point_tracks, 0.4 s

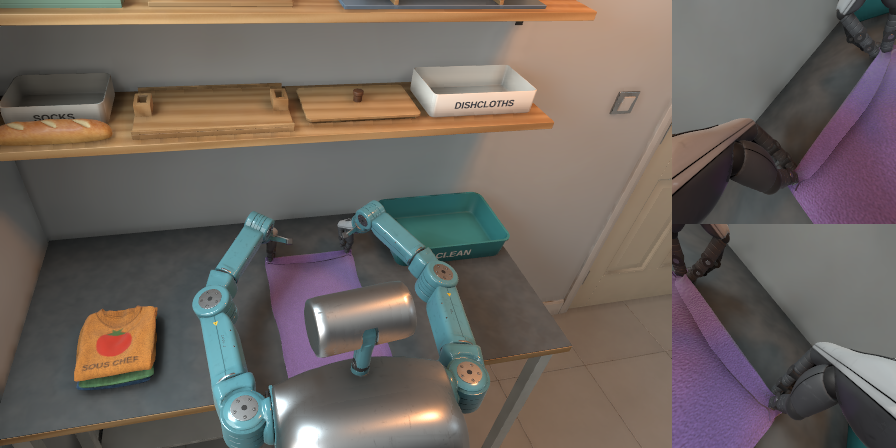R 31 78 1659, -5 81 59, -46 -54 71, 0, tips 16 36 125, 21 50 126, 4 50 125. L -208 102 1606, -5 81 59, -1 59 -81, 0, tips 15 -38 125, 21 -50 125, 5 -52 126. Base. Camera 1950, 7 -76 -64
0: (346.9, 216.8, 1.589)
1: (345.9, 248.3, 1.652)
2: (343.1, 244.8, 1.666)
3: (0.016, 0.036, 0.125)
4: (0.021, 0.050, 0.126)
5: (0.004, 0.050, 0.125)
10: (268.7, 224.7, 1.535)
11: (269.5, 257.0, 1.598)
12: (270.2, 253.0, 1.614)
13: (0.015, -0.038, 0.125)
14: (0.021, -0.050, 0.125)
15: (0.005, -0.052, 0.126)
base: (0.000, 0.000, 0.000)

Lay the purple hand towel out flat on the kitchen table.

0: (347.2, 217.2, 1.586)
1: (346.1, 248.3, 1.651)
2: (343.2, 244.7, 1.665)
3: (0.017, 0.046, 0.121)
4: (0.021, 0.051, 0.125)
5: (0.004, 0.058, 0.125)
10: (268.6, 225.0, 1.532)
11: (269.3, 257.0, 1.597)
12: (270.0, 252.9, 1.612)
13: (0.017, -0.047, 0.121)
14: (0.021, -0.051, 0.124)
15: (0.004, -0.059, 0.125)
